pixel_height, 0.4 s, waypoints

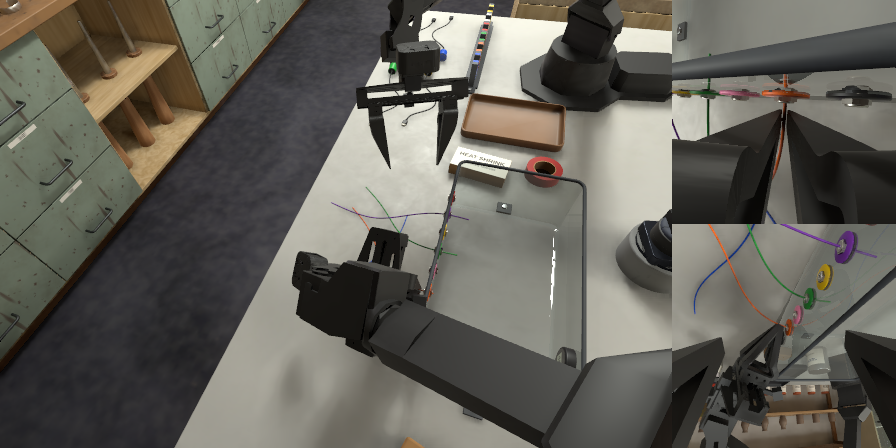R 79 410 428, 2 75 -67, 100 -3 0, 66. L 65 506 271, 54 73 41, -26 61 -75, 3. Camera 561, -6 79 61, 100 8 0

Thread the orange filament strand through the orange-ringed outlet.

R413158151 L413288054500500500518
